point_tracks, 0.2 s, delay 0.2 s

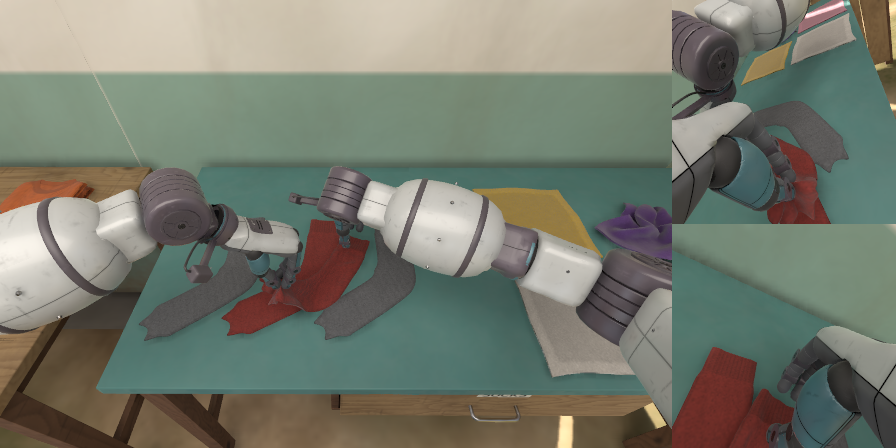R 35 21 814, 0 69 72, 34 -68 65, 41, tips 21 27 153, 29 88 154, 6 88 154. L -107 106 633, 0 70 71, -89 33 -33, 0, tips 20 -50 154, 30 -66 155, 4 -61 155. Base. Head 0 46. Camera 1458, 0 -70 -72
0: (350.9, 194.9, 0.728)
1: (345.1, 240.3, 0.795)
2: (352.8, 223.3, 0.834)
3: (0.021, 0.027, 0.153)
4: (0.029, 0.088, 0.154)
5: (0.006, 0.088, 0.154)
10: (270.7, 236.5, 0.547)
11: (274.3, 280.5, 0.630)
12: (284.1, 276.5, 0.636)
13: (0.020, -0.050, 0.154)
14: (0.030, -0.066, 0.155)
15: (0.004, -0.061, 0.155)
base: (0.000, 0.000, 0.000)
head: (0.001, 0.798)

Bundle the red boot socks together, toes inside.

0: (350.6, 204.7, 0.747)
1: (344.6, 248.1, 0.814)
2: (353.5, 231.4, 0.852)
3: (0.021, 0.027, 0.154)
5: (0.006, 0.089, 0.154)
10: (270.8, 236.6, 0.548)
11: (274.3, 280.6, 0.630)
12: (284.1, 276.6, 0.636)
13: (0.025, -0.084, 0.139)
14: (0.029, -0.044, 0.145)
15: (0.007, -0.050, 0.149)
